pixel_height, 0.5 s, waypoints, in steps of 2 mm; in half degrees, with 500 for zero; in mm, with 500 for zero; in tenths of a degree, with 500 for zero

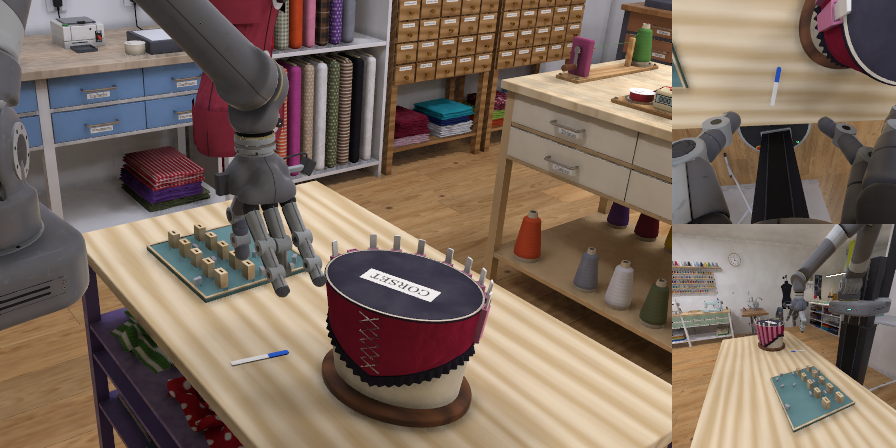R -95 555 1045, 5 100 -7, 54 -9 -84, 97, tips 0 -67 176, 30 123 158, 0 53 178, -30 123 158. Base. Camera 1520, 2 42 91, 100 -4 0

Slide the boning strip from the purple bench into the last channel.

R236314437508517504461t500517499i500502498m500476482r500501499 B500500500
